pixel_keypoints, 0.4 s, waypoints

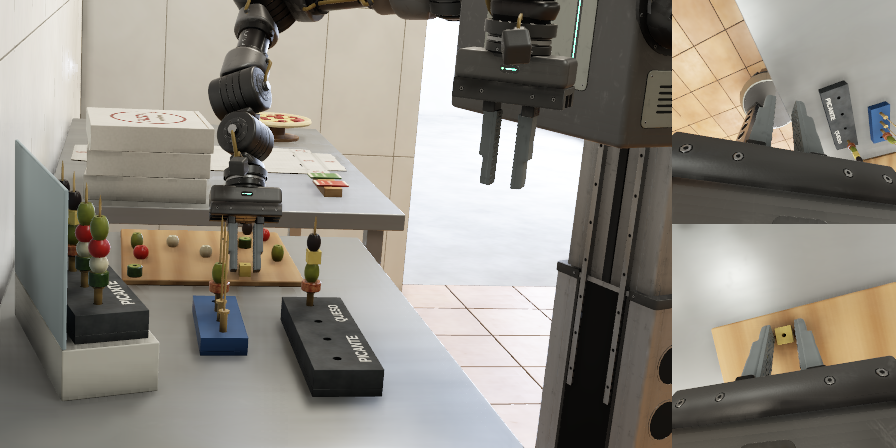R -141 62 1638, 2 96 -27, -98 -3 -18, 25. L 168 -50 1057, -8 97 24, -91 -17 39, 20. Camera 490, 7 -97 -24

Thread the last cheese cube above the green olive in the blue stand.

R410449500422559500397558501 L679245500
